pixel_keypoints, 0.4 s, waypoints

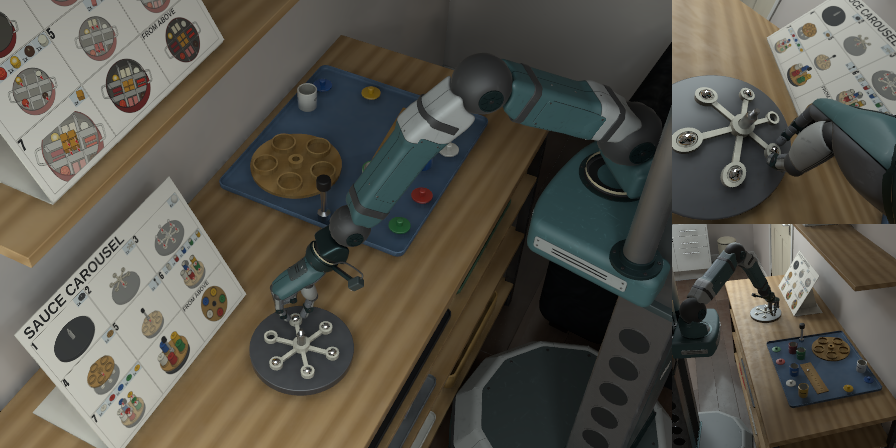R -82 174 1806, 0 69 73, -97 16 -16, 10, tips 16 27 124, 16 60 126, 6 44 65. Base. Camera 1473, 0 -69 -73

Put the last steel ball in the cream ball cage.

R490481530501543527479544529t499492500i499515499m500499509 B500500500
